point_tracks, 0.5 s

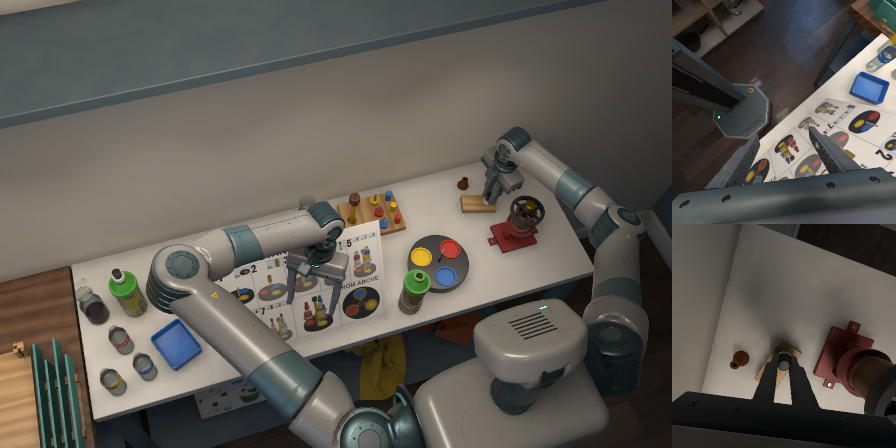R 448 -80 1935, -4 49 87, 47 78 -42, 19. L -58 185 1556, -12 73 68, -96 -25 9, 90. Base. Camera 1678, 4 -49 -87
0: (499.4, 172.6, 1.830)
1: (485.0, 190.5, 1.943)
2: (492.6, 200.6, 1.927)
10: (315.7, 267.2, 1.475)
11: (288.0, 296.0, 1.561)
12: (333.0, 308.2, 1.551)
base: (0.000, 0.000, 0.000)

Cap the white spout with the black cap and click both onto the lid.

0: (500.6, 171.2, 1.821)
1: (488.0, 191.7, 1.929)
2: (491.9, 196.9, 1.921)
10: (315.7, 268.1, 1.473)
11: (287.9, 296.8, 1.559)
12: (333.0, 309.0, 1.549)
